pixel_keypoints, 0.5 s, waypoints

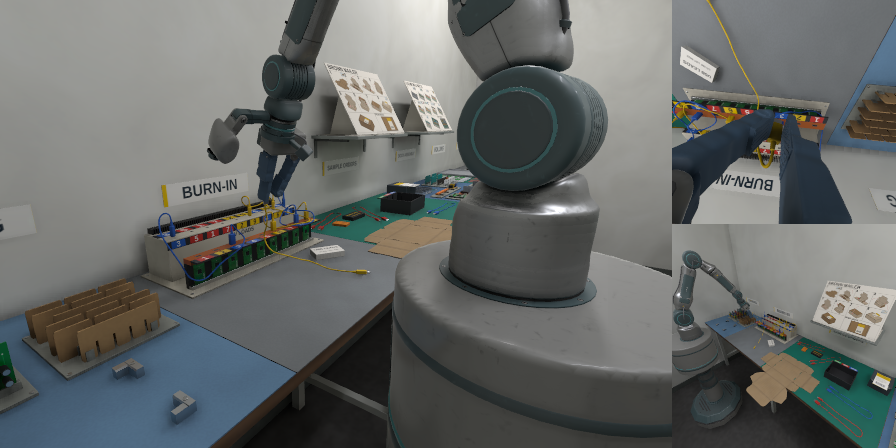R -154 -66 799, -27 82 50, -72 17 -67, 14. Base. Camera 1177, 0 -96 -27

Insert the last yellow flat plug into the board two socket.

R398428580389495558383497566 B500500500
